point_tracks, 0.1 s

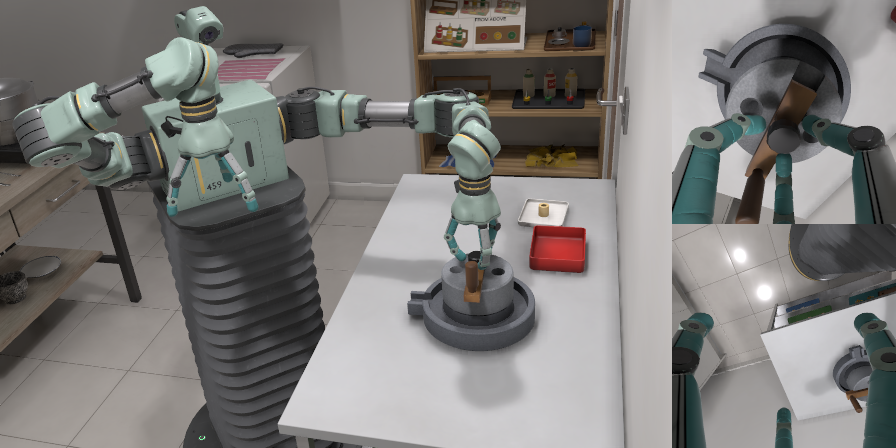R -210 -50 1306, 11 87 48, 90 -29 32, 142, tips 0 -82 147, 71 41 147, -71 41 147. L 282 63 1478, 11 87 48, 76 -39 52, 42, tips 0 29 147, 25 -15 147, -25 -14 147. Base. Camera 953, -11 -87 -48
0: (202.8, 131.8, 1.248)
1: (171.9, 207.8, 1.280)
2: (259.1, 182.0, 1.332)
3: (0.000, -0.082, 0.147)
4: (0.071, 0.041, 0.147)
5: (-0.071, 0.041, 0.147)
10: (474.4, 201.5, 1.421)
11: (485.8, 248.0, 1.495)
12: (465.5, 260.8, 1.462)
13: (0.000, 0.029, 0.147)
14: (0.025, -0.015, 0.147)
15: (-0.025, -0.014, 0.147)
base: (0.000, 0.000, 0.000)

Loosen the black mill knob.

0: (202.8, 131.7, 1.248)
1: (171.8, 207.8, 1.280)
2: (259.0, 182.0, 1.332)
10: (474.0, 201.3, 1.421)
11: (490.7, 251.8, 1.480)
12: (460.3, 256.6, 1.477)
13: (0.000, 0.030, 0.147)
14: (0.025, -0.014, 0.147)
15: (-0.025, -0.015, 0.147)
